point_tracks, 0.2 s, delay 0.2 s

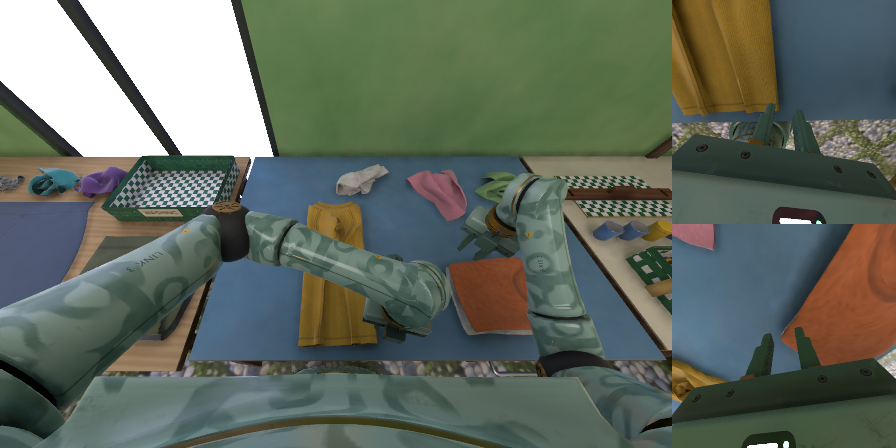R 338 67 567, -3 54 84, 75 57 -34, 30. L 107 215 477, 0 59 81, 97 20 -14, 26. Base. Head 0 54. Camera 1370, 0 -58 -81
0: (499.4, 224.2, 0.466)
1: (459.5, 243.7, 0.575)
2: (478.5, 255.9, 0.558)
10: (398.2, 308.5, 0.380)
11: (396.0, 327.1, 0.474)
12: (374.5, 321.3, 0.480)
base: (0.000, 0.000, 0.000)
head: (0.001, 0.949)

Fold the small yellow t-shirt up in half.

0: (481.6, 233.9, 0.450)
1: (445.5, 252.5, 0.560)
2: (463.6, 266.8, 0.539)
10: (376.5, 300.4, 0.386)
11: (378.3, 317.2, 0.484)
12: (357.3, 318.0, 0.482)
